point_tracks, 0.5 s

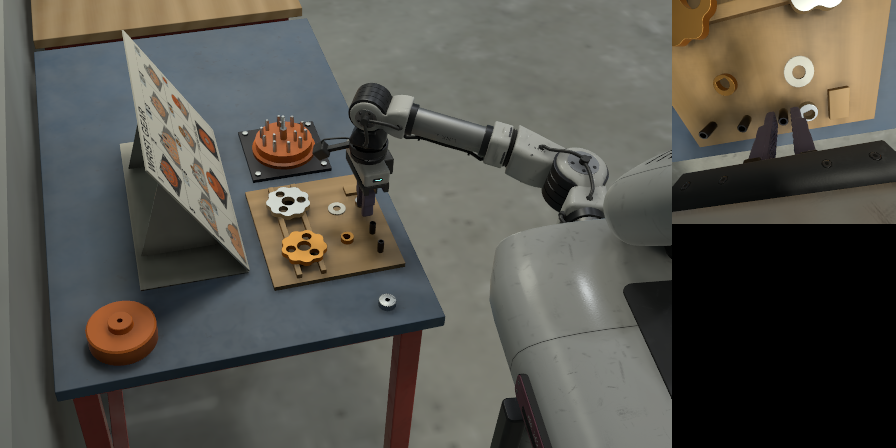R 54 -36 1758, -2 73 68, -29 -66 69, 18. Base. Camera 1208, 2 -73 -68
0: (366.9, 153.6, 1.676)
1: (367.2, 210.6, 1.745)
2: (360.8, 197.4, 1.771)
base: (0.000, 0.000, 0.000)

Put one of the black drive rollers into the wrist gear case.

0: (367.2, 146.2, 1.665)
1: (365.9, 200.6, 1.739)
2: (362.5, 193.7, 1.753)
